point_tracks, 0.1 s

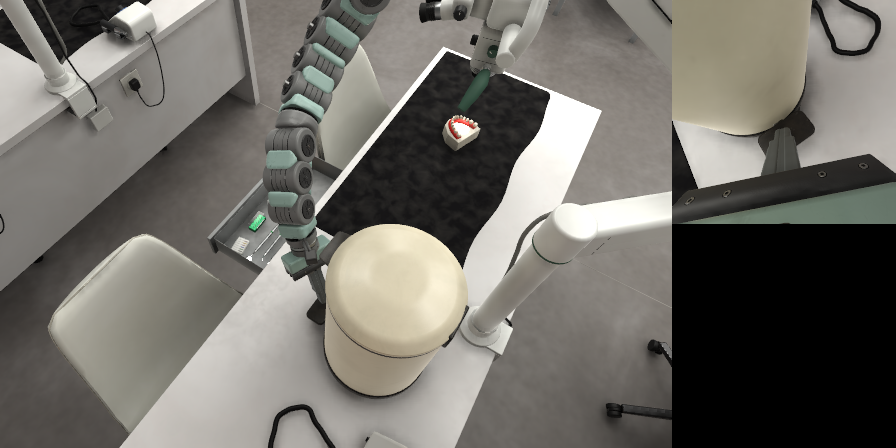R -32 173 1065, 24 82 52, -83 45 -32, 0. Base. Camera 1185, 3 -53 -85
0: (307.9, 256.1, 1.002)
1: (325.2, 293.2, 1.068)
2: (318.2, 297.4, 1.062)
base: (0.000, 0.000, 0.000)

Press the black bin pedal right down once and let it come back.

0: (309.2, 258.6, 1.013)
1: (326.2, 295.2, 1.078)
2: (319.0, 299.5, 1.072)
